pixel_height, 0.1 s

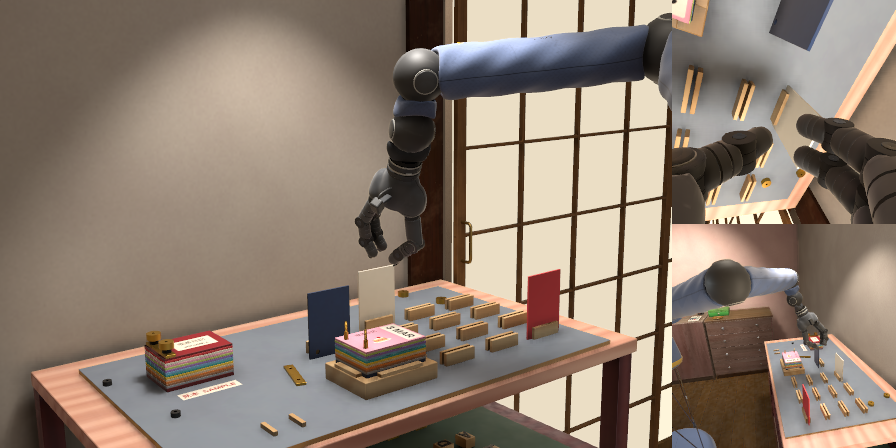R 87 353 1503, -15 89 43, -75 -38 53, 19, tips 0 -21 177, 15 20 178, -15 20 178. Base. Camera 552, 0 20 98, 100 2 0

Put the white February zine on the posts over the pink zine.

R383249197499504494500t500500500i500500499m500500500 B500500500
